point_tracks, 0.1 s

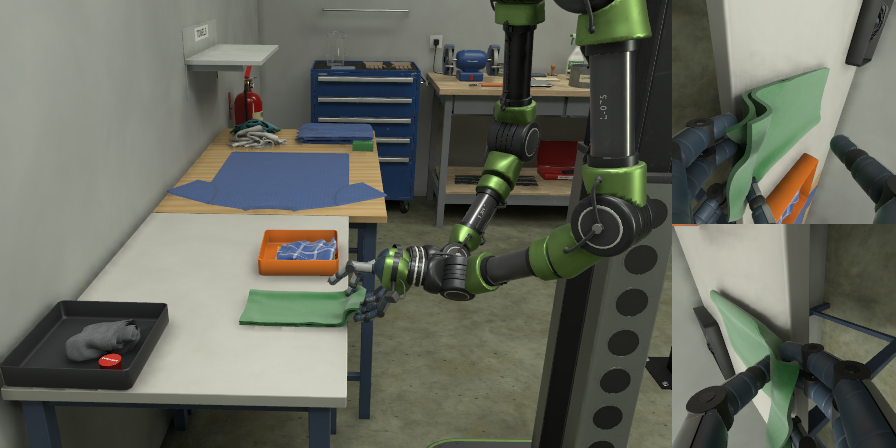R 43 161 1404, -81 59 4, 57 77 30, 0, tips 0 -10 147, 12 6 147, -12 6 148. L 26 155 1307, -81 45 38, -56 -77 -30, 79, tips 0 49 145, 12 -48 147, -12 -48 147. Base. Camera 686, 1 -93 -37
0: (396.8, 263.0, 1.400)
1: (351.4, 290.6, 1.401)
2: (356.3, 297.1, 1.407)
3: (0.000, -0.010, 0.147)
4: (0.012, 0.006, 0.147)
5: (-0.012, 0.006, 0.148)
10: (395.2, 272.6, 1.261)
11: (334.0, 278.6, 1.293)
12: (360.1, 313.2, 1.322)
13: (0.000, 0.049, 0.145)
14: (0.012, -0.048, 0.147)
15: (-0.012, -0.048, 0.147)
base: (0.000, 0.000, 0.000)

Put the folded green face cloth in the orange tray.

0: (396.8, 263.0, 1.400)
1: (351.4, 290.6, 1.402)
2: (356.3, 297.0, 1.408)
3: (0.000, 0.016, 0.133)
4: (0.012, -0.013, 0.138)
5: (-0.012, -0.013, 0.138)
10: (392.6, 274.8, 1.263)
11: (331.4, 280.7, 1.294)
12: (357.7, 315.3, 1.324)
15: (-0.012, -0.048, 0.146)
